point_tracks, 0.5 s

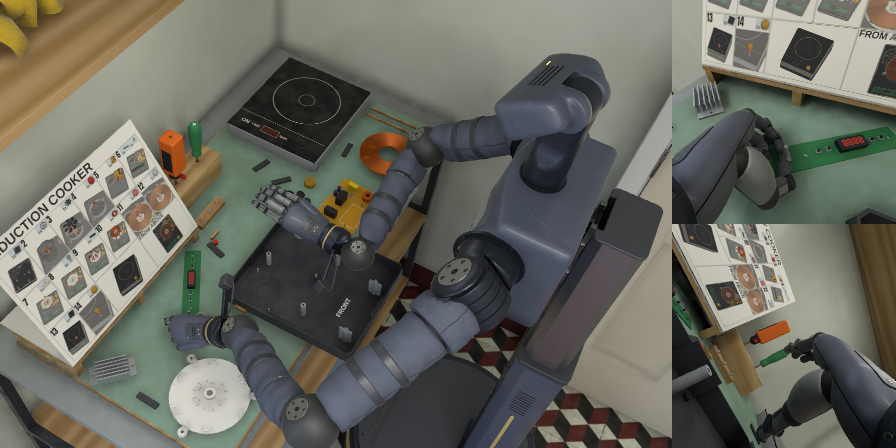R -136 -24 1670, -56 -27 78, -64 -45 -62, 96, tips 15 -12 123, 21 106 124, 4 106 125, -13 107 122, -28 104 102. L -320 207 1604, -15 1 99, 99 -7 15, 3, tips 16 -34 106, 18 -58 109, 7 -45 62, -10 -43 55, -22 -42 50. Base. Camera 2253, 8 -61 -79
0: (302.6, 227.4, 1.576)
1: (292.4, 224.1, 1.706)
2: (256.9, 200.5, 1.634)
3: (0.015, -0.012, 0.123)
4: (0.021, 0.106, 0.124)
5: (0.004, 0.106, 0.125)
6: (-0.013, 0.107, 0.122)
7: (-0.028, 0.104, 0.102)
10: (185.7, 324.8, 1.485)
11: (193.7, 317.5, 1.606)
12: (182.9, 318.4, 1.602)
13: (0.016, -0.034, 0.106)
14: (0.018, -0.058, 0.109)
15: (0.007, -0.045, 0.062)
16: (-0.010, -0.043, 0.055)
17: (-0.022, -0.042, 0.050)
base: (0.000, 0.000, 0.000)

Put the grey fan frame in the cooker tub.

0: (302.6, 227.4, 1.576)
1: (292.3, 224.2, 1.706)
2: (256.8, 200.6, 1.634)
10: (191.0, 322.8, 1.490)
11: (189.8, 316.4, 1.608)
12: (180.9, 319.2, 1.602)
13: (0.018, -0.042, 0.102)
14: (0.020, -0.048, 0.103)
15: (0.006, -0.045, 0.063)
16: (-0.011, -0.043, 0.055)
17: (-0.021, -0.042, 0.051)
